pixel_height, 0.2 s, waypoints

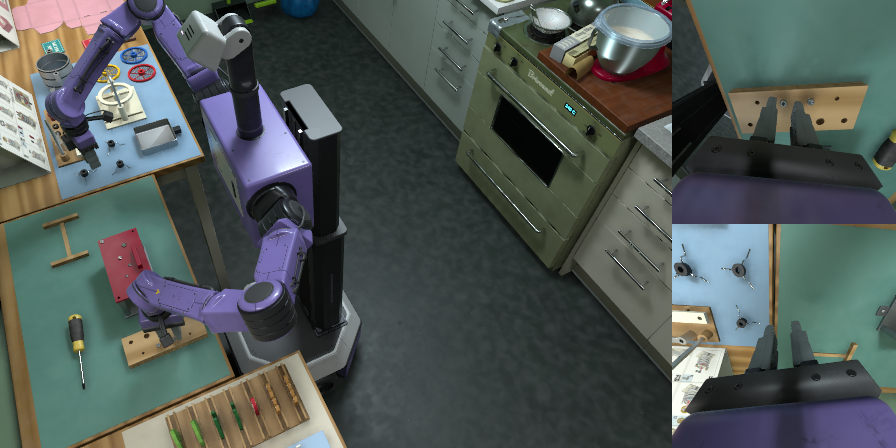R -693 1167 1127, 0 100 0, 65 0 -76, 23. L -396 1259 625, 0 100 0, -98 0 -22, 23. Base. Camera 1309, 1 79 61, 100 -1 0

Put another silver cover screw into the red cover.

R091160141 L171334048500500500500 B500500500
